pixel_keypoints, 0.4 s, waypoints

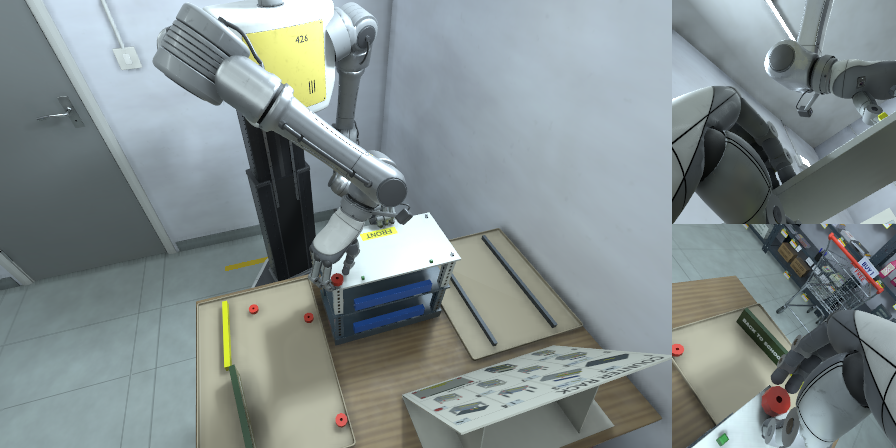R 2 110 730, 2 70 71, -77 47 -44, 33, tips 14 26 134, 25 75 136, 7 76 135, -11 43 71. L 116 1 845, 28 74 -61, 0 64 77, 25, tips 11 -2 133, 22 -42 120, 5 -43 116, -11 -42 115. Base. Camera 871, -2 -71 -71

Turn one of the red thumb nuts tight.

R499520501501561513499595488t500500500m500500500r500500499 L530449501545507498547492505t500501500i500501500m500500500r501501498 B500500500
